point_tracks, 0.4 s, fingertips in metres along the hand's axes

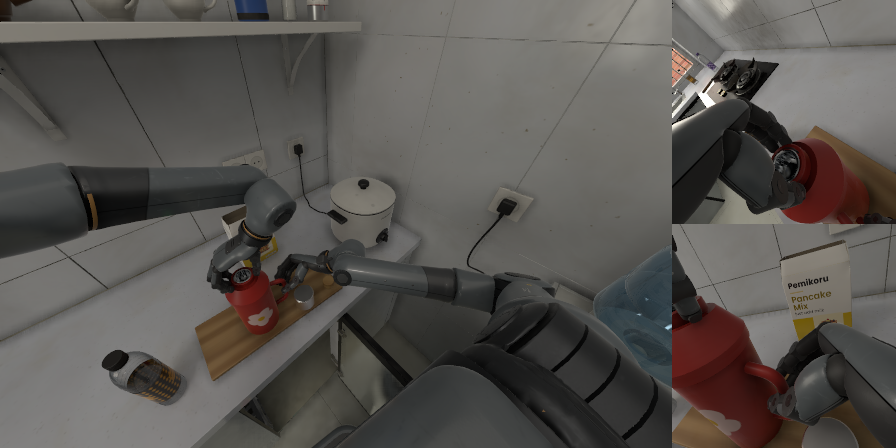R -153 173 645, -62 78 5, -61 -52 59, 15, tips 17 30 124, 25 62 125, 6 62 125, -14 62 121. L -224 120 533, -1 74 67, 95 -21 24, 47, tips 17 -16 123, 26 -76 124, 6 -82 124, -15 -72 121. Base. Camera 679, 0 -74 -67
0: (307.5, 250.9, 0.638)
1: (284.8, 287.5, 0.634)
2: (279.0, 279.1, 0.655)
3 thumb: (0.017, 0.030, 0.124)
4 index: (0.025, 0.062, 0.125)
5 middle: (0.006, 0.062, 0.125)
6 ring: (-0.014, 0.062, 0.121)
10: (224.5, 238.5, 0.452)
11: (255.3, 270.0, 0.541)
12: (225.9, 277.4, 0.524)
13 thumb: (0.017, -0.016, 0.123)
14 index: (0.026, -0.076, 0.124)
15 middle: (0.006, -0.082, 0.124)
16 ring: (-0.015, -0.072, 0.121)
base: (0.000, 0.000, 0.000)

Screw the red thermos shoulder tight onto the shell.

0: (307.2, 250.7, 0.639)
1: (284.3, 287.0, 0.636)
2: (279.0, 279.3, 0.655)
3 thumb: (0.017, 0.033, 0.123)
10: (224.6, 241.4, 0.456)
11: (249.0, 280.5, 0.527)
12: (233.9, 271.3, 0.547)
13 thumb: (0.020, -0.047, 0.115)
14 index: (0.025, -0.060, 0.121)
15 middle: (0.006, -0.068, 0.121)
16 ring: (-0.015, -0.073, 0.121)
base: (0.000, 0.000, 0.001)
